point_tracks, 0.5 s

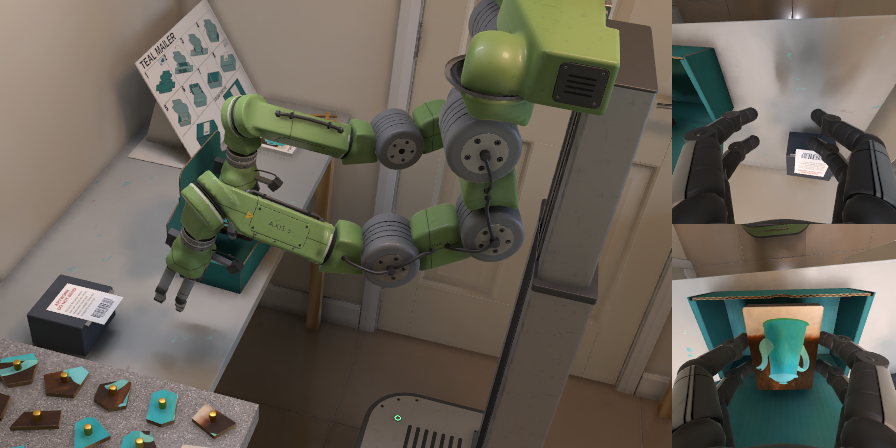R -212 -11 1696, -17 76 63, -31 56 -77, 71, tips 19 -43 146, 18 44 147, -18 43 147, -18 -44 147. L -282 112 1487, -33 60 73, -31 66 -68, 59, tips 19 37 147, 18 -38 147, -18 -37 147, -18 38 146. Base. Camera 1135, 7 -79 -61
0: (238.4, 171.3, 1.621)
1: (241.5, 205.7, 1.731)
2: (223.8, 230.2, 1.661)
3: (0.019, -0.043, 0.146)
4: (0.018, 0.044, 0.147)
5: (-0.018, 0.043, 0.147)
6: (-0.018, -0.044, 0.147)
10: (192.8, 246.8, 1.399)
11: (169.9, 300.6, 1.460)
12: (189.1, 269.5, 1.514)
13: (0.019, 0.037, 0.147)
14: (0.018, -0.038, 0.147)
15: (-0.018, -0.037, 0.147)
16: (-0.018, 0.038, 0.146)
base: (0.000, 0.000, 0.000)

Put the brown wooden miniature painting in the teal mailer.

0: (238.3, 182.2, 1.640)
1: (239.8, 217.5, 1.745)
2: (225.5, 238.1, 1.686)
3: (0.019, -0.034, 0.146)
4: (0.018, 0.029, 0.146)
5: (-0.018, 0.025, 0.145)
6: (-0.018, -0.029, 0.145)
10: (192.8, 246.9, 1.399)
11: (169.8, 300.7, 1.460)
12: (189.1, 269.5, 1.514)
14: (0.018, -0.037, 0.147)
15: (-0.018, -0.038, 0.147)
